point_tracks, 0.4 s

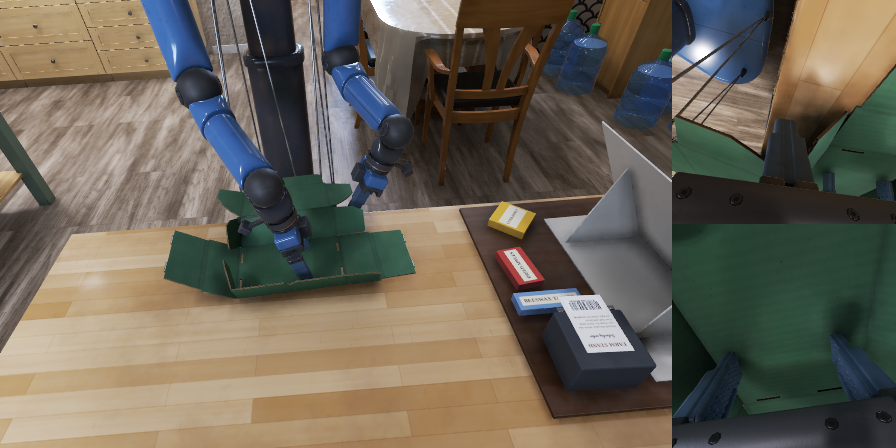R -71 82 934, 30 68 67, -12 -67 74, 90. L 48 -47 1040, -39 71 58, 12 67 -74, 0. Base. Camera 705, -4 -74 -67
0: (283.9, 223.3, 0.854)
1: (305.6, 277.4, 0.893)
2: (302.6, 242.1, 0.974)
10: (374.9, 167.3, 0.970)
11: (354.4, 207.1, 1.033)
12: (353.2, 202.1, 1.047)
base: (0.000, 0.000, 0.000)

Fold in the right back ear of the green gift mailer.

0: (284.3, 228.2, 0.863)
1: (305.7, 281.6, 0.903)
2: (302.6, 246.2, 0.984)
10: (378.7, 178.6, 0.934)
11: (357.2, 219.1, 0.997)
12: (355.9, 213.8, 1.011)
base: (0.000, 0.000, 0.001)
